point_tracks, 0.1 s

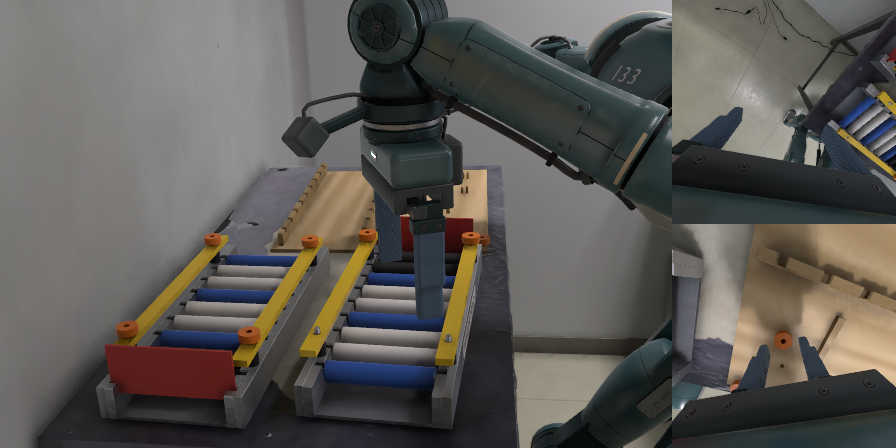R 152 -26 1580, 7 94 35, -38 -30 88, 41. L 61 42 687, 7 94 34, -19 -33 93, 110. Base. Camera 590, -6 -94 -35
0: (411.0, 150.2, 1.538)
1: (420.5, 214.3, 1.553)
2: (406.0, 205.4, 1.607)
10: (401.7, 134.0, 0.646)
11: (387.6, 245.2, 0.747)
12: (430.4, 304.4, 0.627)
base: (0.000, 0.000, 0.000)

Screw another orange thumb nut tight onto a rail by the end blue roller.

0: (411.6, 153.3, 1.540)
1: (421.0, 217.4, 1.555)
2: (406.6, 208.3, 1.608)
